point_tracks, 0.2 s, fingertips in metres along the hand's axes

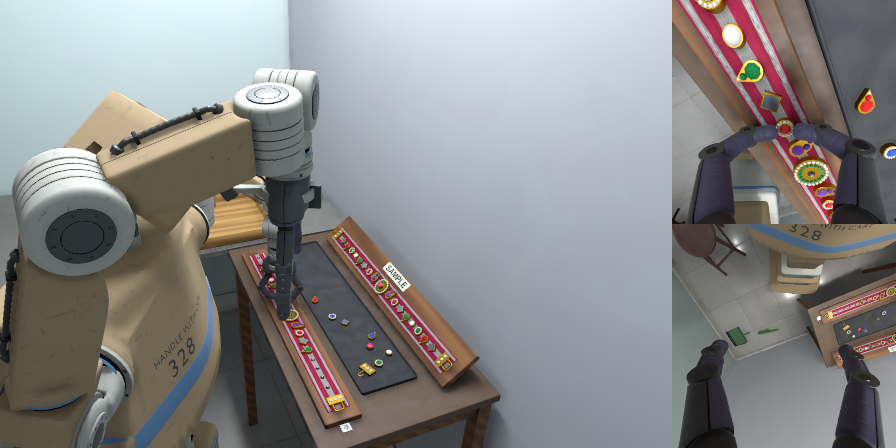R -61 66 716, -2 87 48, 4 -48 87, 126, tips 0 -74 146, 0 74 147. L -156 213 1513, -2 87 49, 100 3 -1, 16, tips 0 18 130, 0 -15 131. Base. Camera 947, 2 -87 -49
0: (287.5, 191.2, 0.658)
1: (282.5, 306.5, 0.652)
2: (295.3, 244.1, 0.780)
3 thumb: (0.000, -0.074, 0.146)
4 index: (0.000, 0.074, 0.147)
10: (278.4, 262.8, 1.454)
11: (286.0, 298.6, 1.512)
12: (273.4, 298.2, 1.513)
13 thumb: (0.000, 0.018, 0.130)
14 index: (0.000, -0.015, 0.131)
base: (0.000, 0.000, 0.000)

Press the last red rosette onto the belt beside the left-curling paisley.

0: (287.4, 191.5, 0.657)
1: (282.3, 306.8, 0.651)
2: (295.1, 244.5, 0.779)
10: (278.4, 265.8, 1.459)
11: (283.4, 301.4, 1.517)
12: (275.9, 301.1, 1.517)
13 thumb: (0.000, 0.008, 0.125)
14 index: (0.000, -0.001, 0.123)
